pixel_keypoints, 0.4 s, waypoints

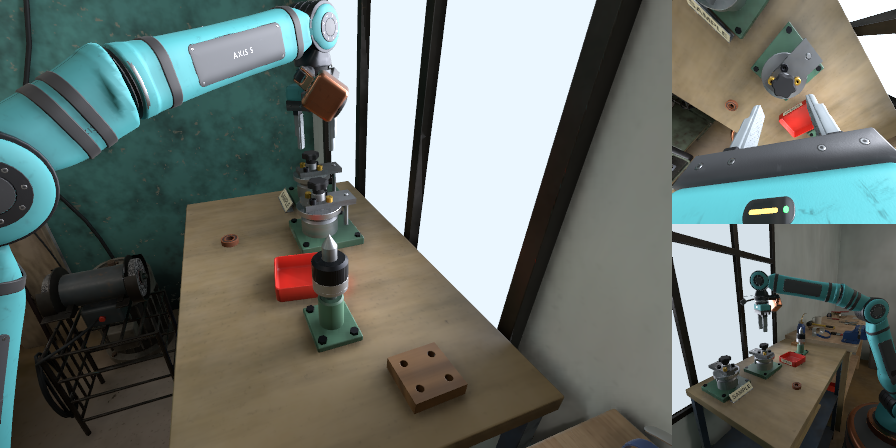R -43 -178 757, 1 87 49, 98 10 -19, 59. Camera 437, -1 -87 -49

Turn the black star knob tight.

done
